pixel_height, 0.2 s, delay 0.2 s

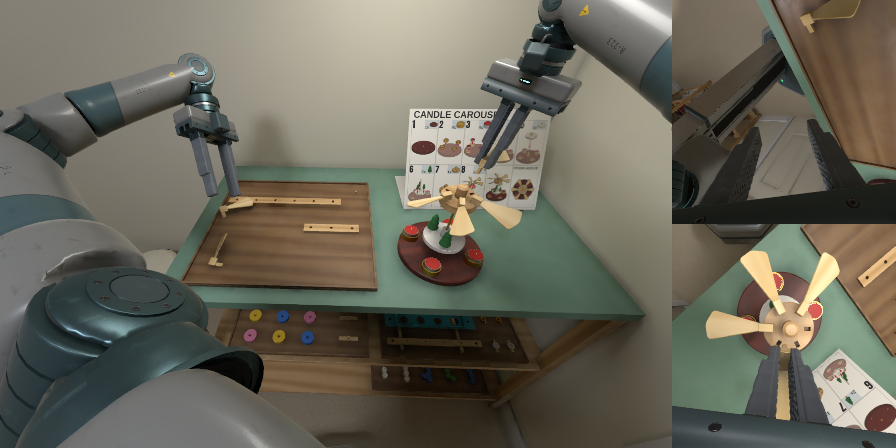R 306 283 494, -11 99 3, -63 -9 77, 11. L -244 352 481, 25 69 -68, 36 58 73, 55. Base. Head 40 43. Camera 568, 0 68 73, 100 0 0

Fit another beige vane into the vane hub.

R481169256496534492489 L216187183507477528500 B500500500
